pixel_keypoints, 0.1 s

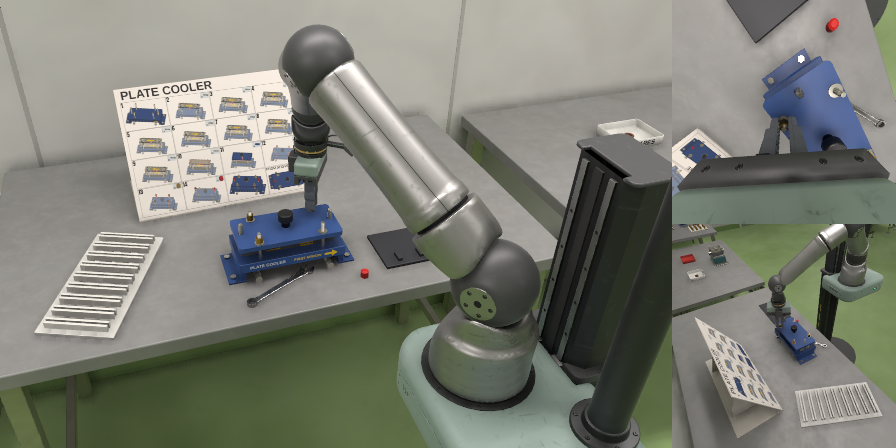R -53 -47 1378, -2 82 57, -18 56 -81, 12. Camera 856, 2 -82 -57

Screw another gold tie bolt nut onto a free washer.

R474392500478464496471470505
